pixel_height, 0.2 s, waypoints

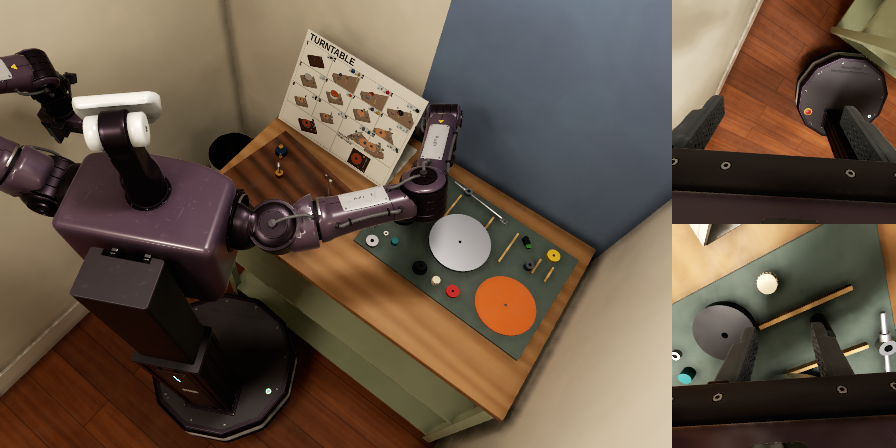R 330 1207 782, 0 100 0, 85 0 52, 50. L -603 1102 806, 0 100 0, 98 0 -18, 110. Base. Camera 1293, 5 88 47, 100 -6 0

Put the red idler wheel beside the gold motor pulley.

R425182086 L081141192 B502506460
